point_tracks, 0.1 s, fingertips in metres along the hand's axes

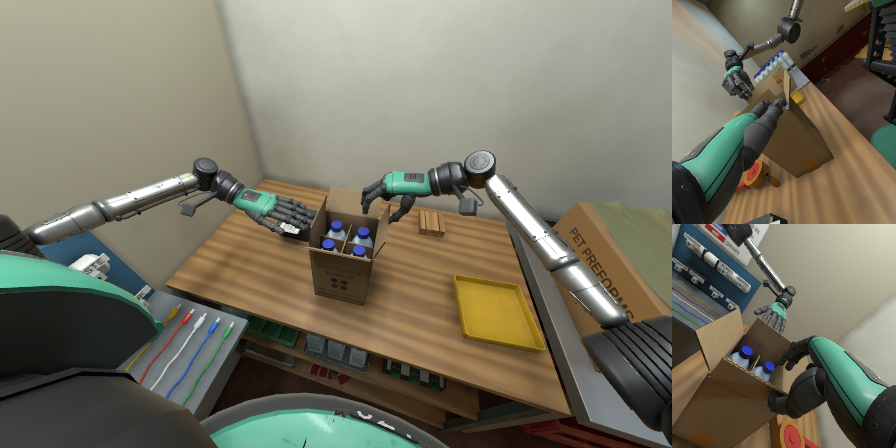R 100 -26 542, -39 58 71, -88 -46 -11, 48, tips 15 13 124, 24 75 125, 6 76 125, -10 40 66, -21 39 59. L -153 27 593, 34 73 60, -91 9 40, 29, tips 55 -104 74, 27 -143 97, 4 -153 103, -17 -145 98, -40 -122 85. Base. Head 18 44. Camera 649, 0 -72 -70
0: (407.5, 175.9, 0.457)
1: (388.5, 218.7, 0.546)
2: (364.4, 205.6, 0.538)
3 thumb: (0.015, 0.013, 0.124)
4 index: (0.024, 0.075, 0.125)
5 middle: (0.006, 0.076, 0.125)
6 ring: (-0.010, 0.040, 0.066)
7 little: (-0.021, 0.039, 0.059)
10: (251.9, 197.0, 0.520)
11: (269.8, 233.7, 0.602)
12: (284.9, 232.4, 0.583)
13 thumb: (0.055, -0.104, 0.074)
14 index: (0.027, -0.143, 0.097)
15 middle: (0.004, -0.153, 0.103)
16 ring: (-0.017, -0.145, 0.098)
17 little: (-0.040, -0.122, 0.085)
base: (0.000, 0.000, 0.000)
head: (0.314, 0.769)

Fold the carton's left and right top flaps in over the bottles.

0: (397.2, 173.6, 0.460)
1: (375.9, 214.0, 0.546)
2: (364.8, 208.6, 0.544)
3 thumb: (0.017, 0.045, 0.117)
4 index: (0.022, 0.062, 0.122)
5 middle: (0.005, 0.064, 0.121)
6 ring: (-0.010, 0.040, 0.063)
7 little: (-0.021, 0.039, 0.057)
10: (259.6, 197.7, 0.516)
11: (275.3, 234.4, 0.599)
12: (291.4, 233.5, 0.580)
13 thumb: (0.055, -0.103, 0.075)
14 index: (0.027, -0.144, 0.097)
15 middle: (0.004, -0.156, 0.099)
17 little: (-0.040, -0.123, 0.085)
